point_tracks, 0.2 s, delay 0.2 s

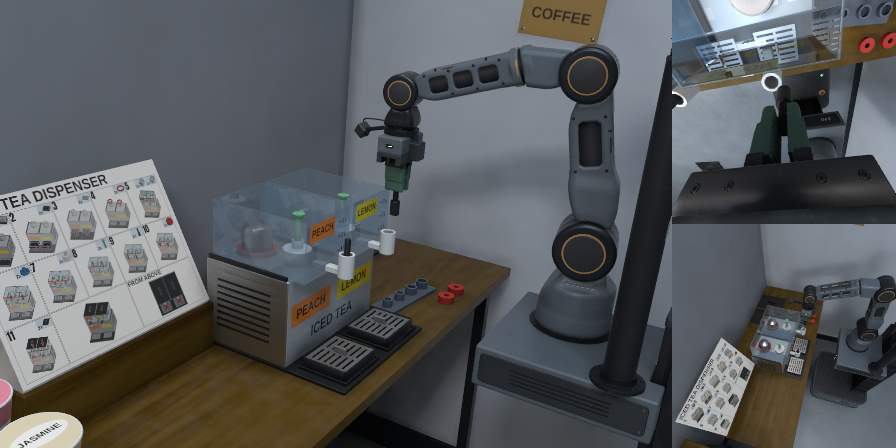R 123 -81 1454, -5 94 33, 53 -26 81, 11. Base. Camera 733, 6 -94 -33
0: (400.9, 124.4, 1.414)
1: (392.4, 184.5, 1.442)
2: (399.4, 181.3, 1.467)
base: (0.000, 0.000, 0.000)

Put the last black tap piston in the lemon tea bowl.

0: (393.4, 130.4, 1.406)
1: (386.0, 190.2, 1.438)
2: (390.7, 188.1, 1.454)
